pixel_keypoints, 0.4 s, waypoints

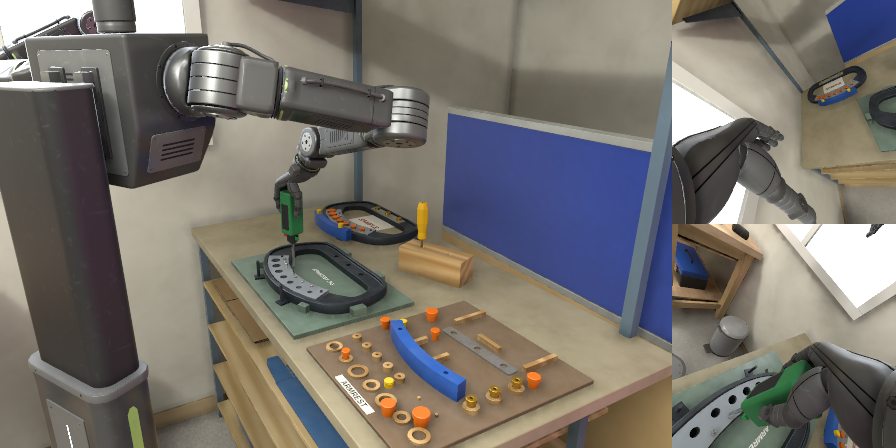R -114 -34 1271, 3 93 36, -77 -21 60, 37, tips 17 11 105, 17 60 106, 3 59 106, -10 59 102, -23 53 92. L -520 -348 1383, 3 94 33, -54 30 -79, 81, tips 13 10 103, 18 -89 104, 3 -90 105, -11 -90 102, -24 -88 86. Base. Camera 609, -2 -94 -33

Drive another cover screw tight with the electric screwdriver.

R447395512456469513444465505t499541485i500476491m501488495r500495499l500500500 L297232500 B500500500
